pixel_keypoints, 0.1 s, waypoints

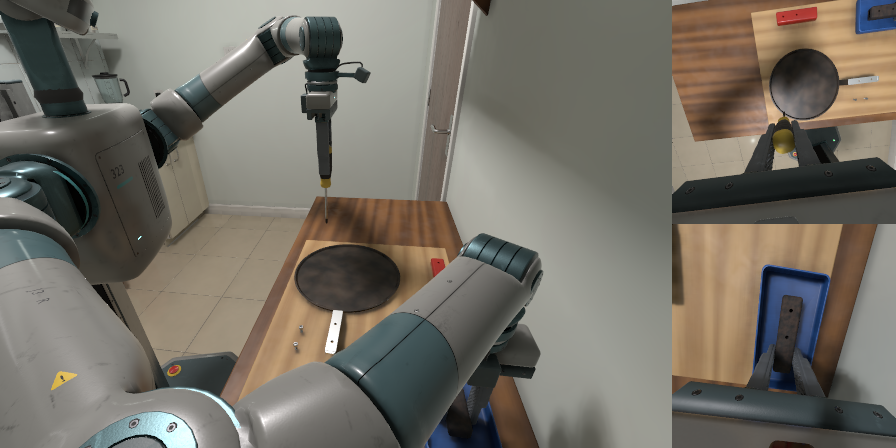R 180 278 466, 2 87 49, 99 5 -14, 31. L -25 -135 731, 2 87 49, -12 49 -86, 29. Base. Camera 505, -2 -87 -49

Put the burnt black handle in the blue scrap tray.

R633697500593770505644780498 L487333500488415517489411483 B500500500
